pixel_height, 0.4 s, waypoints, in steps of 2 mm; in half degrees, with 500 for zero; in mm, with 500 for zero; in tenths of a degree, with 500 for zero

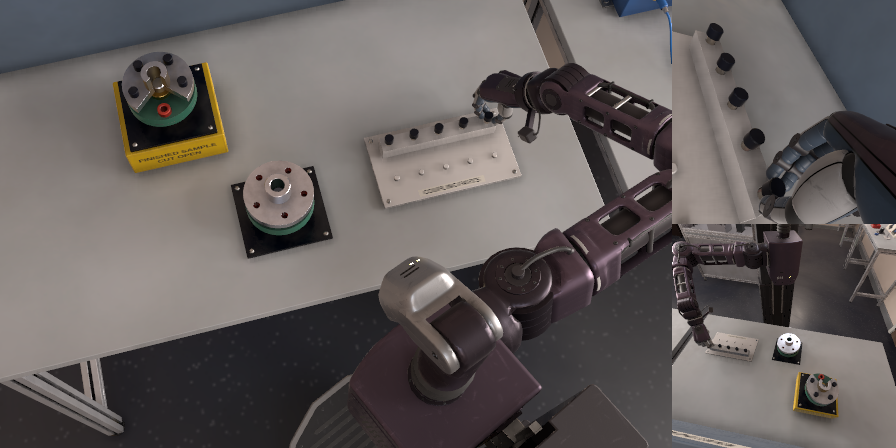R 269 1288 702, 0 100 0, -78 0 63, 11, tips 13 26 105, 20 50 106, 5 50 105, -8 34 56, -18 33 50. Base. Camera 2195, 0 93 36, 100 0 0

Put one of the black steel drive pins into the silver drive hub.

R496094488499499500489t501511497i499494498m500495498r500500497l501500497 B500500500
